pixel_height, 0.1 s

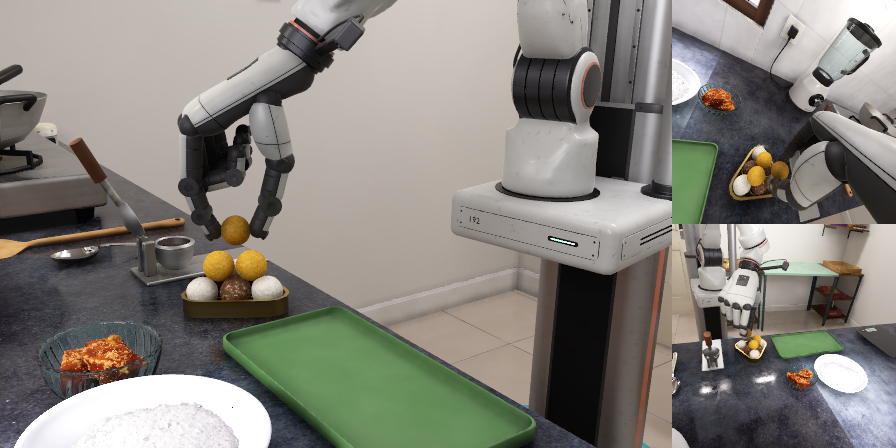R -112 219 765, 0 100 -1, -100 0 -7, 14, tips 21 41 176, 22 91 178, 10 62 95, -14 59 84, -31 57 76. Camera 309, 0 28 96, 100 0 0

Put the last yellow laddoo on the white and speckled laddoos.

R235230079500500500486t501505499i501496499m500499500r500500500l501500500
